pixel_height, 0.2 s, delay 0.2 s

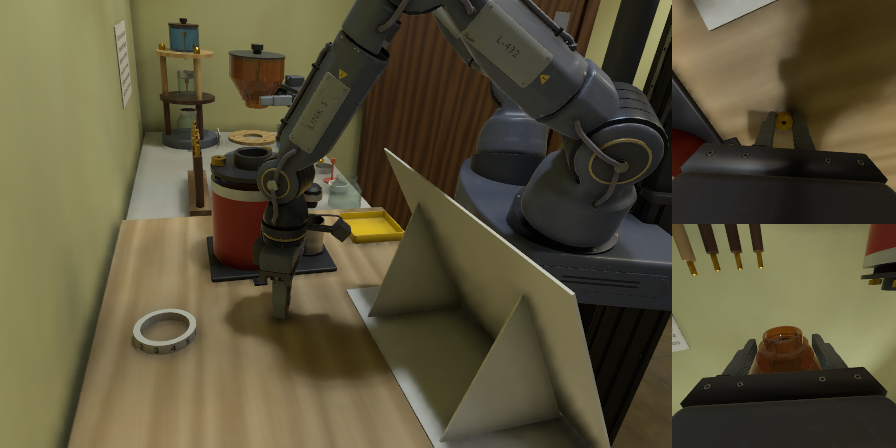R -164 208 1091, -85 0 -53, 53 0 -85, 79. L -55 454 648, 0 100 0, -13 0 -99, 23. Base. Camera 470, 3 42 91, 100 -7 0

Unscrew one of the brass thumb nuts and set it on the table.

R255096262500500500498 L281304015500500500512 B500500500
